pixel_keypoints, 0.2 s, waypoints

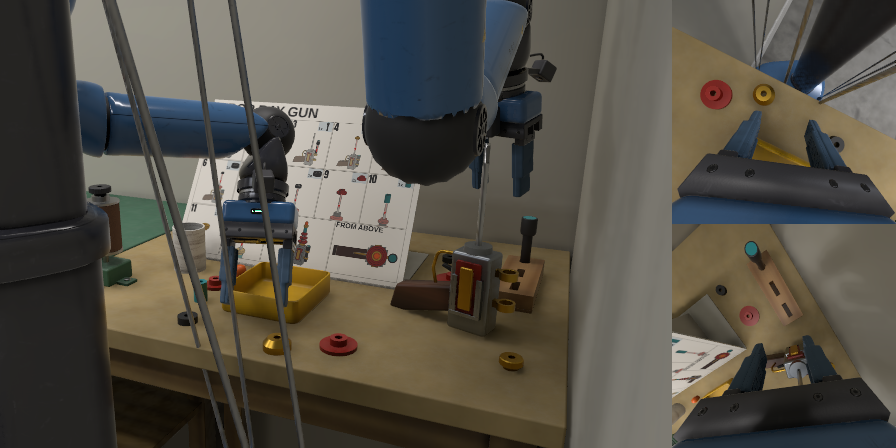R 225 -58 832, 13 89 43, 72 22 -66, 52. L -106 94 791, -5 98 -21, -100 -4 6, 62. Base. Camera 356, 2 -96 -27

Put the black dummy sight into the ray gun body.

R672321551653435550697447551 L425473499 B500500500
